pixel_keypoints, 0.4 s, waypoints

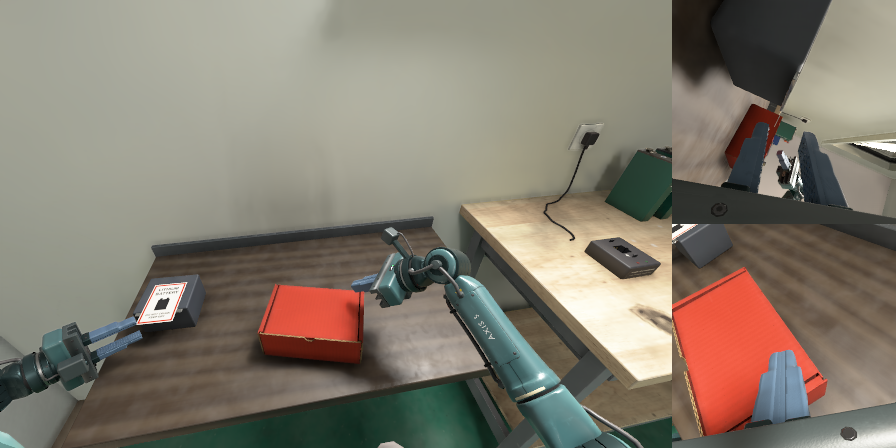R 50 137 627, -68 31 66, 45 -53 72, 0. L -428 222 594, 74 -29 61, -3 -92 -40, 28. Base. Head 10 36. Camera 616, 0 -81 -59

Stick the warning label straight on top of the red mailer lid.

R567576500 L233692531303631528309657528 B500500500
